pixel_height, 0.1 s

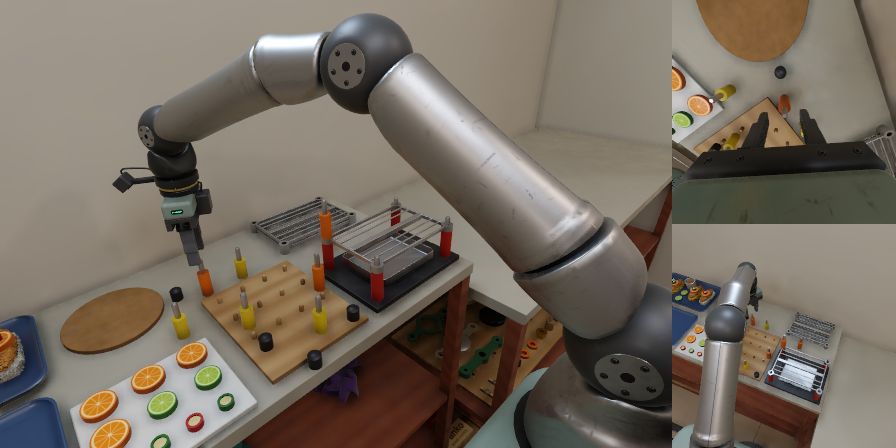R -279 373 618, 0 100 0, -19 0 98, 44. Base. Camera 471, -3 47 88, 100 5 0

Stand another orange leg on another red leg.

R195251095500500500500 B500500500
